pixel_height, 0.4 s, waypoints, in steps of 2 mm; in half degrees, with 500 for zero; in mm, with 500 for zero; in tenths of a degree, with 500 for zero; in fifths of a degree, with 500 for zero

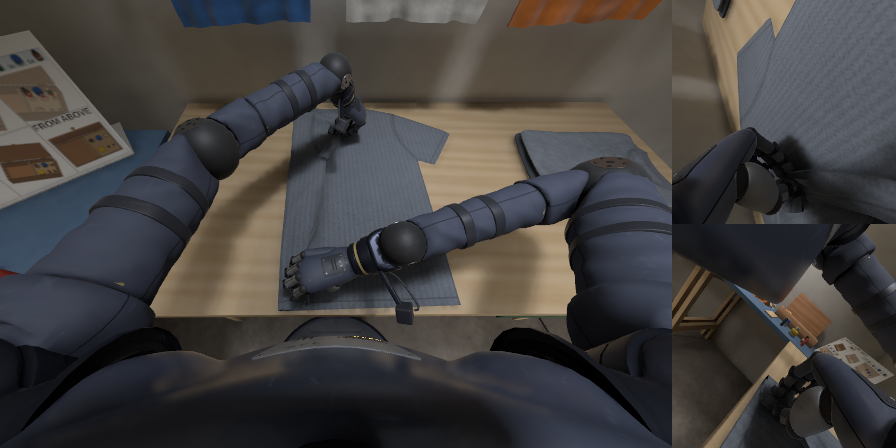R -66 461 108, -44 90 -3, -87 -44 -23, 8, tips 14 35 124, 21 59 125, 4 59 124, -13 61 123, -30 64 110. L 19 459 597, -38 85 37, -92 -32 -23, 11, tips 15 -35 124, 21 -60 126, 4 -61 125, -13 -62 123, -29 -66 110. Base. Head 0 60. Camera 1291, 0 87 50, 100 0 0

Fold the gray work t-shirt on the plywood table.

R313287427500501515526t500486501i500513499m500512501r501510499l502509499 L353123431509497506524t500513500i500488499m500489500r500490499l502492499 B500500500
